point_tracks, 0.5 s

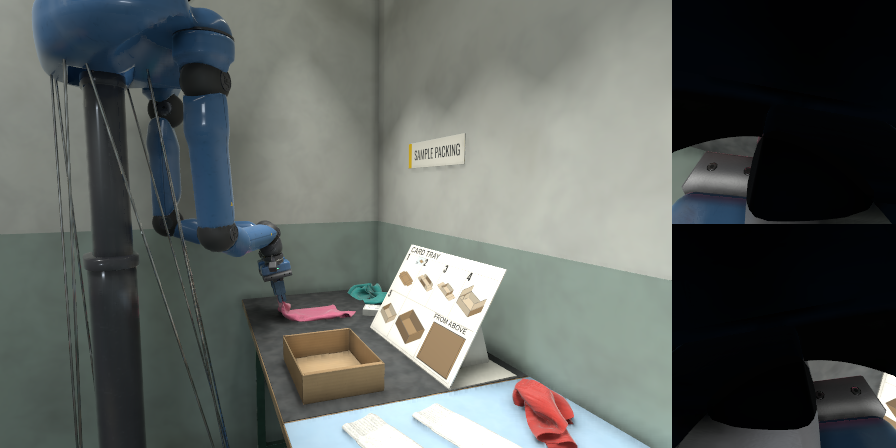R -184 250 1361, 18 97 15, 94 -21 27, 3. L -213 242 1452, 17 97 15, -94 21 -27, 3. Base. Camera 462, -1 -100 -10
0: (273.7, 262.9, 1.343)
1: (277.5, 297.7, 1.358)
2: (284.1, 295.9, 1.364)
10: (269.6, 258.0, 1.435)
11: (273.1, 290.7, 1.449)
12: (279.2, 289.1, 1.455)
base: (0.000, 0.000, 0.000)

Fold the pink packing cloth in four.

0: (261.1, 274.7, 1.334)
1: (266.1, 309.4, 1.350)
2: (272.9, 307.3, 1.356)
10: (257.4, 268.9, 1.425)
11: (262.4, 301.5, 1.441)
12: (268.7, 299.5, 1.447)
